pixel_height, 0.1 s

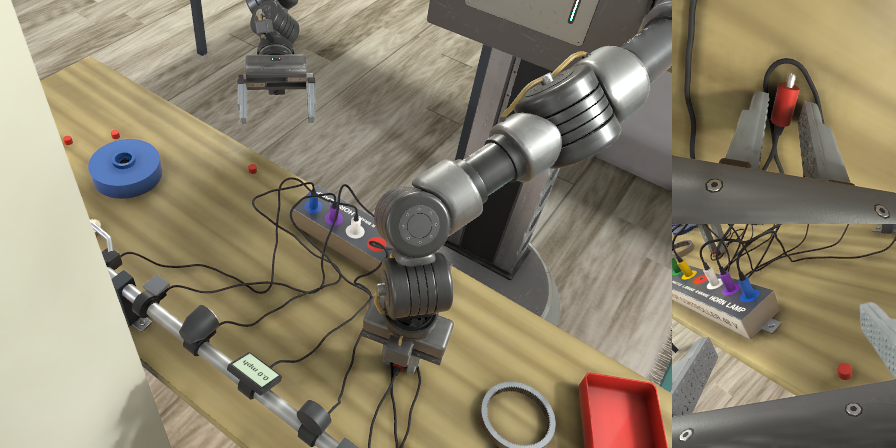R -74 718 914, 7 29 -95, -100 0 -8, 110. L 129 808 473, 4 99 10, 92 0 -38, 25. Base. Camera 826, 3 74 67, 100 -4 0

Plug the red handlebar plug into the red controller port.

L399359018500500500475 B500500500
